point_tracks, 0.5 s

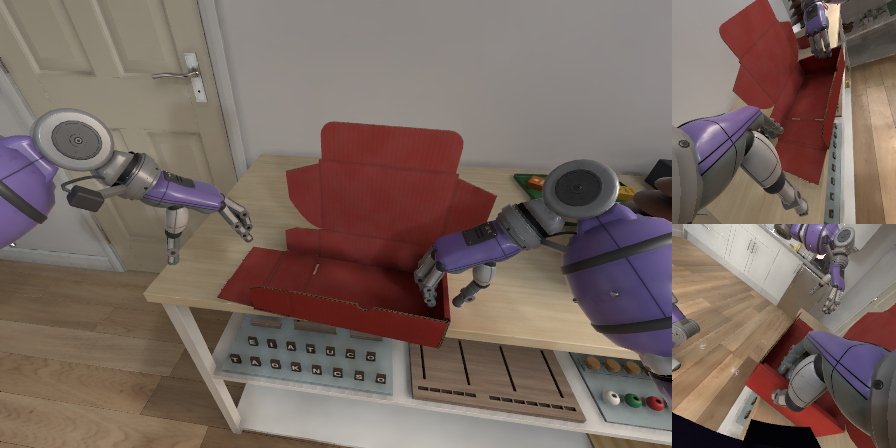R 171 116 458, -7 80 60, -99 -12 4, 24, tips 16 28 124, 21 69 125, 5 65 124, -13 62 121. L -206 36 487, 0 80 60, -86 31 -41, 96, tips 15 12 123, 21 -106 124, 4 -106 126, -12 -107 122. Base. Camera 1198, 0 -80 -60
0: (471.0, 238.0, 0.386)
1: (459.0, 299.1, 0.457)
2: (430.4, 295.5, 0.459)
3: (0.016, 0.028, 0.124)
4: (0.021, 0.069, 0.125)
5: (0.005, 0.065, 0.124)
6: (-0.013, 0.062, 0.121)
10: (189.3, 180.5, 0.415)
11: (173.0, 257.1, 0.463)
12: (245.4, 233.5, 0.510)
13: (0.015, 0.012, 0.123)
14: (0.021, -0.106, 0.124)
15: (0.004, -0.106, 0.126)
16: (-0.012, -0.107, 0.122)
base: (0.000, 0.000, 0.000)

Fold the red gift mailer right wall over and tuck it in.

0: (435.9, 203.0, 0.385)
1: (445.5, 276.5, 0.446)
2: (385.4, 262.6, 0.462)
3: (0.015, 0.003, 0.125)
4: (0.021, 0.091, 0.125)
5: (0.005, 0.090, 0.126)
6: (-0.013, 0.092, 0.122)
10: (189.4, 180.7, 0.415)
11: (173.0, 257.2, 0.463)
12: (245.4, 233.7, 0.511)
15: (0.004, -0.106, 0.125)
16: (-0.012, -0.106, 0.122)
